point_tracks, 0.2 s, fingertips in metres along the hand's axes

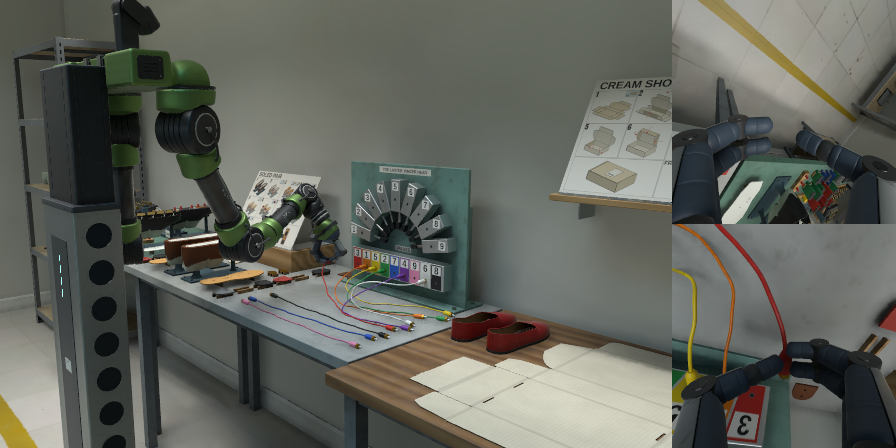R -20 131 2043, 10 95 29, -89 -5 46, 3, tips 0 -9 126, 12 10 130, -12 12 131. L -912 40 2315, -39 83 40, -84 -50 21, 23, tips 0 20 130, 12 -19 130, -12 -19 130. Base. Camera 564, -1 -99 -17
0: (325.1, 228.2, 2.008)
1: (332.0, 262.8, 2.038)
2: (325.8, 262.3, 2.049)
3 thumb: (0.000, -0.009, 0.126)
4 index: (0.012, 0.010, 0.130)
5 middle: (-0.012, 0.012, 0.131)
10: (99.2, 206.8, 2.267)
11: (87.3, 230.8, 2.319)
12: (96.0, 236.5, 2.311)
13 thumb: (0.000, 0.020, 0.130)
14 index: (0.012, -0.019, 0.130)
15 middle: (-0.012, -0.019, 0.130)
base: (0.000, 0.000, 0.000)

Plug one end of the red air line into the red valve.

0: (332.8, 225.6, 2.020)
1: (340.6, 260.4, 2.043)
2: (335.9, 259.9, 2.056)
3 thumb: (0.000, 0.006, 0.115)
4 index: (0.012, -0.005, 0.121)
5 middle: (-0.012, -0.005, 0.121)
10: (99.2, 206.8, 2.267)
11: (87.3, 230.8, 2.319)
12: (96.0, 236.5, 2.310)
13 thumb: (0.000, 0.021, 0.130)
14 index: (0.012, -0.020, 0.130)
15 middle: (-0.012, -0.020, 0.130)
